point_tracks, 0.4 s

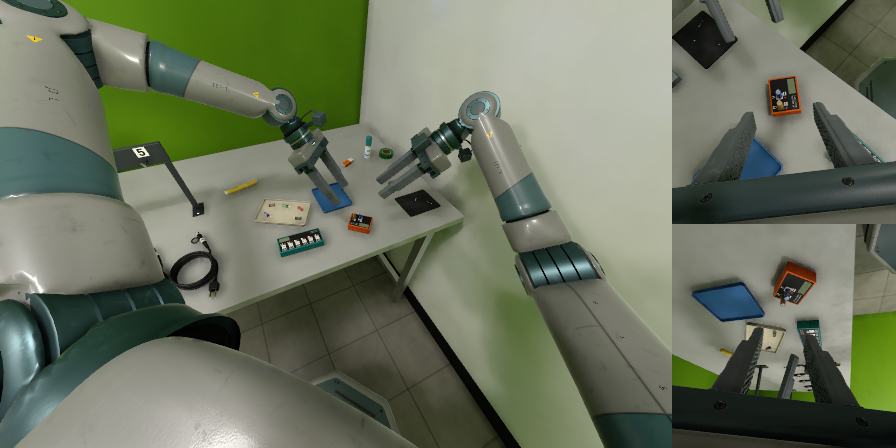R 130 -104 616, -67 49 56, -1 75 -66, 50. L 10 -94 645, 55 67 50, -29 72 -64, 71. Camera 550, 0 -66 -75
0: (420.7, 156.5, 0.548)
1: (380.6, 177.3, 0.639)
2: (383.8, 193.5, 0.593)
10: (313.3, 156.3, 0.585)
11: (333.7, 200.7, 0.616)
12: (342.5, 180.8, 0.674)

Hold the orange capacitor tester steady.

done
